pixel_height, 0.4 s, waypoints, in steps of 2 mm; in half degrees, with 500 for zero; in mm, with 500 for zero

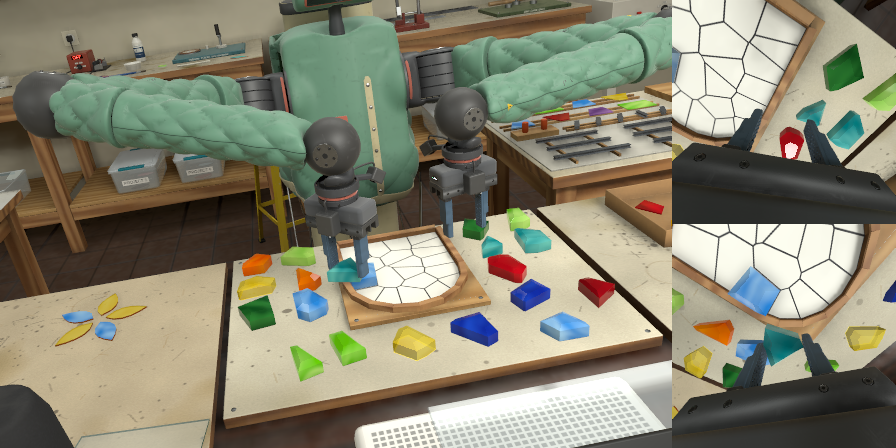R -44 486 847, 0 100 0, 81 0 -58, 49. L 172 497 966, -1 100 -1, 93 1 38, 59. Camera 1371, -6 43 90, 99 13 0

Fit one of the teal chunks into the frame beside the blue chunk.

R369258438500473500490 L488224431501489500500
